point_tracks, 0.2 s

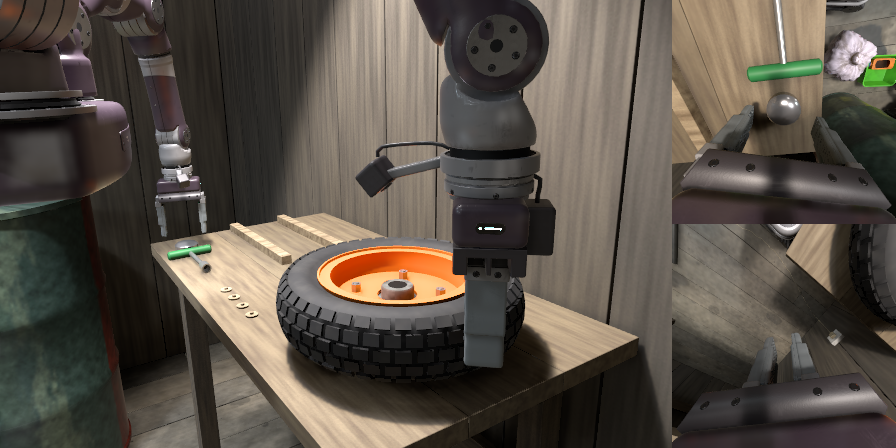R 118 94 415, 5 96 27, 23 -27 93, 23. L -367 11 1247, 4 96 27, -97 10 -21, 82. Base. Camera 380, -4 -96 -27
0: (486.8, 193.5, 0.384)
1: (482.8, 352.6, 0.395)
2: (481.0, 327.0, 0.436)
10: (177.4, 178.8, 1.215)
11: (161.3, 229.8, 1.236)
12: (204.8, 225.7, 1.258)
base: (0.000, 0.000, 0.000)

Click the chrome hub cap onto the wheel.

0: (488.4, 195.7, 0.379)
1: (484.4, 356.9, 0.390)
2: (480.9, 330.9, 0.431)
10: (177.4, 178.9, 1.215)
11: (161.4, 229.8, 1.237)
12: (204.8, 225.7, 1.258)
